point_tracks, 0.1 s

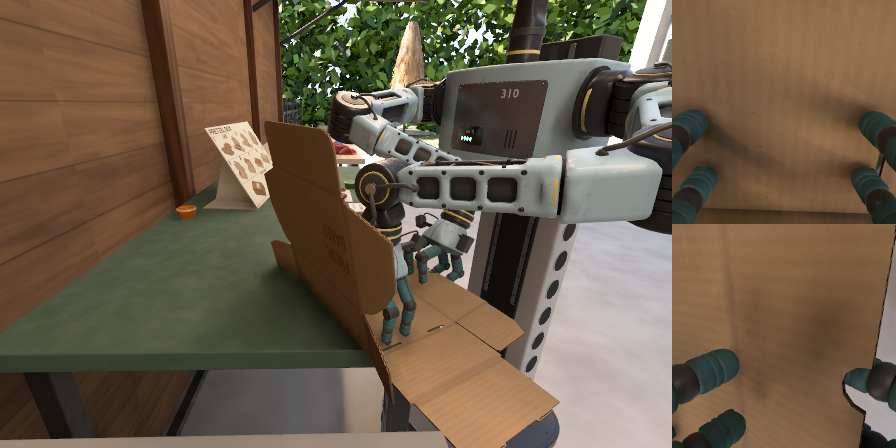R 174 119 645, -43 90 9, 76 31 57, 41, tips 19 -29 113, 19 28 113, -19 29 113, -19 -28 113. L 66 149 533, -1 94 35, 52 30 -80, 83, tips 18 49 131, 19 -50 131, -19 -48 131, -19 49 131. Base. Camera 1122, 1 -94 -35
0: (449.3, 228.9, 0.634)
1: (412.1, 279.3, 0.628)
2: (430.5, 285.5, 0.662)
3: (0.019, -0.029, 0.113)
4: (0.019, 0.028, 0.113)
5: (-0.019, 0.029, 0.113)
6: (-0.019, -0.028, 0.113)
10: (379.3, 247.2, 0.491)
11: (395.6, 330.9, 0.492)
12: (357.1, 298.1, 0.573)
13: (0.018, 0.049, 0.131)
14: (0.019, -0.050, 0.131)
15: (-0.019, -0.048, 0.131)
16: (-0.019, 0.049, 0.131)
base: (0.000, 0.000, 0.000)

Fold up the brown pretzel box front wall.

0: (434.6, 211.5, 0.628)
1: (400.2, 264.7, 0.628)
2: (420.4, 269.3, 0.662)
5: (-0.019, 0.028, 0.112)
10: (381.1, 253.1, 0.494)
11: (394.2, 333.1, 0.501)
12: (361.6, 305.0, 0.570)
13: (0.020, 0.049, 0.132)
14: (0.019, -0.044, 0.132)
15: (-0.019, -0.045, 0.131)
16: (-0.019, 0.048, 0.131)
